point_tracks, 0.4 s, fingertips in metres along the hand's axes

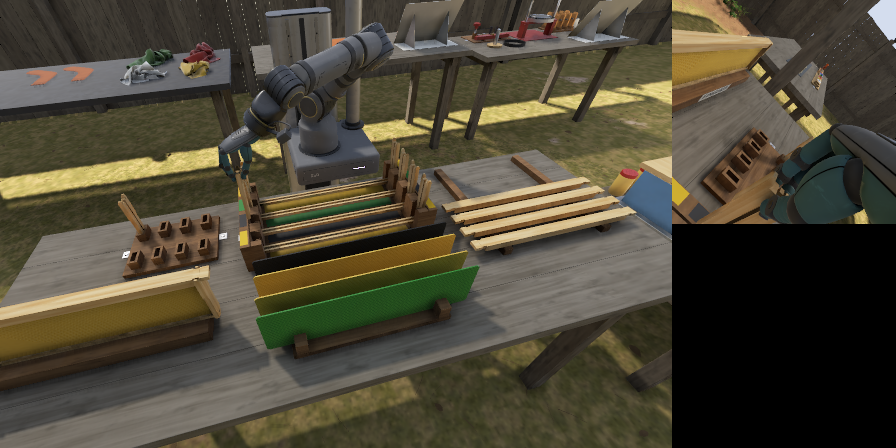R -220 -110 690, -10 74 66, -96 9 -25, 6, tips 11 30 105, 18 48 106, 3 48 107. Base. Camera 613, -3 -72 -69
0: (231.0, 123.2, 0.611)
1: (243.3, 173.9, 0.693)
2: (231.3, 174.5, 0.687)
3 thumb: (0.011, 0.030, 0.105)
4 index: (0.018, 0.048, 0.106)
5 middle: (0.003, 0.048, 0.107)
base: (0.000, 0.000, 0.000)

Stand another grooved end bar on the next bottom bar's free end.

0: (229.3, 129.3, 0.616)
1: (242.5, 178.5, 0.699)
2: (233.3, 179.3, 0.694)
3 thumb: (0.010, 0.034, 0.104)
4 index: (0.017, 0.046, 0.106)
5 middle: (0.004, 0.045, 0.106)
